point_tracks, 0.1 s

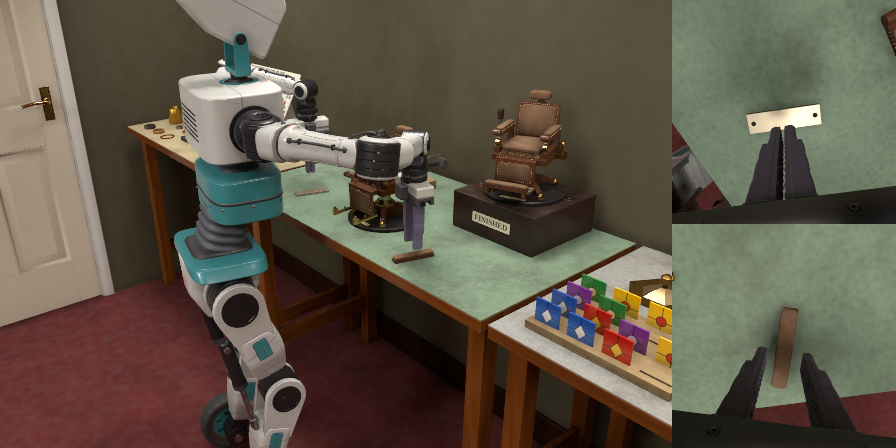R 198 42 1641, 3 92 40, 33 37 -87, 40. L -84 -182 2098, 4 92 39, 96 -15 25, 4. Base. Camera 753, -4 -92 -40
0: (412.9, 195.7, 1.593)
1: (407.1, 234.8, 1.667)
2: (417.3, 243.9, 1.615)
10: (307.2, 131.8, 2.051)
11: (312.8, 167.0, 2.101)
12: (305.8, 167.9, 2.095)
base: (0.000, 0.000, 0.000)

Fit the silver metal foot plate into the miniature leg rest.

0: (412.9, 195.6, 1.593)
1: (407.1, 234.8, 1.667)
2: (417.3, 243.9, 1.615)
10: (307.3, 135.6, 2.054)
11: (318.8, 169.7, 2.111)
12: (300.1, 172.3, 2.095)
